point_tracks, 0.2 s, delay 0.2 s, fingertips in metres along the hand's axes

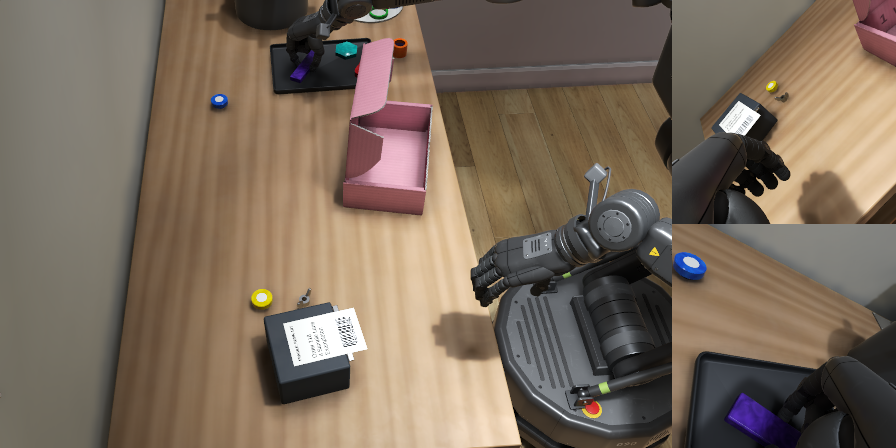R -68 -358 1590, -1 63 78, -91 -33 26, 10, tips 15 30 124, 15 66 125, 6 43 67, -10 40 60, -21 41 54. L 262 93 1068, 0 62 78, 99 11 -8, 60, tips 15 -9 124, 21 -84 125, 4 -84 125, -13 -85 122, -27 -87 109. Base. Camera 1836, 0 -63 -78
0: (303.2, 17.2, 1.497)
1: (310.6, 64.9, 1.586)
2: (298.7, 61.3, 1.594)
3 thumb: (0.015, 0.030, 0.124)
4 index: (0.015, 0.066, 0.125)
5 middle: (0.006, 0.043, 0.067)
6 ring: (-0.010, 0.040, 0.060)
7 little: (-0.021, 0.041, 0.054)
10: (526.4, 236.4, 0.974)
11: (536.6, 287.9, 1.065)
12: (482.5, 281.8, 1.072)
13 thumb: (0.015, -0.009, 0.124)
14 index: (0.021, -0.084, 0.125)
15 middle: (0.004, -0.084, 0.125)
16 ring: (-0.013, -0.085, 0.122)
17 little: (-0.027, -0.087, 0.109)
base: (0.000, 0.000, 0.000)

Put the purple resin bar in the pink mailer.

0: (302.6, 4.3, 1.473)
1: (308.3, 52.9, 1.564)
2: (300.2, 50.4, 1.569)
3 thumb: (0.016, 0.047, 0.119)
4 index: (0.017, 0.049, 0.120)
5 middle: (0.006, 0.044, 0.063)
6 ring: (-0.010, 0.041, 0.057)
7 little: (-0.021, 0.041, 0.051)
10: (526.2, 236.4, 0.974)
11: (536.7, 288.0, 1.065)
12: (482.2, 281.8, 1.072)
13 thumb: (0.014, -0.009, 0.124)
17 little: (-0.028, -0.087, 0.109)
